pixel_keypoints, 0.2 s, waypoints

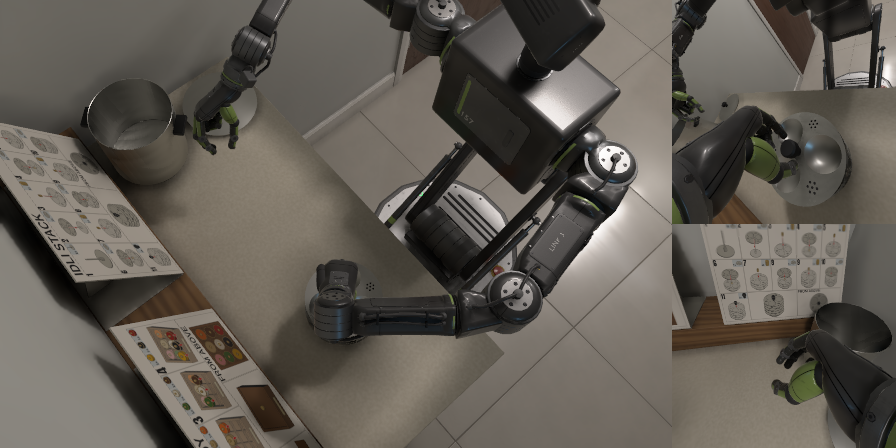R -246 -169 1312, 12 80 59, -98 20 -8, 25, tips 15 27 124, 23 66 125, 6 67 125, -10 40 66, -21 39 59. L 16 137 1222, -3 40 91, -10 91 -40, 24, tips 15 -20 124, 16 -73 125, 7 -43 69, -10 -41 60, -21 -40 54. Base. Camera 1349, 2 -37 -93

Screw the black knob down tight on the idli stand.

R372305500398379500374385500i500500500r500500499l500500499 L509572498510613500503588497t500499500i500500500m500500505r500501503l500500502 B500500500
